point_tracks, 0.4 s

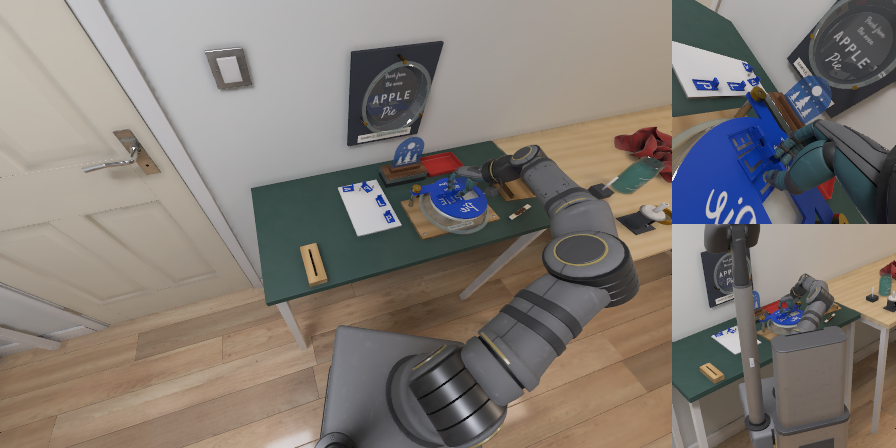R 371 -103 783, -3 56 83, -57 -69 45, 16, tips 12 25 104, 20 54 106, 5 54 105. Base. Camera 1462, 0 -60 -80
0: (473.8, 160.0, 0.684)
1: (459.5, 193.5, 0.775)
2: (450.5, 186.2, 0.791)
3: (0.012, 0.025, 0.104)
4: (0.020, 0.054, 0.106)
5: (0.005, 0.054, 0.105)
base: (0.000, 0.000, 0.000)

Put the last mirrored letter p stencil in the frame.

0: (464.8, 144.2, 0.661)
1: (451.5, 180.6, 0.752)
2: (442.4, 173.5, 0.768)
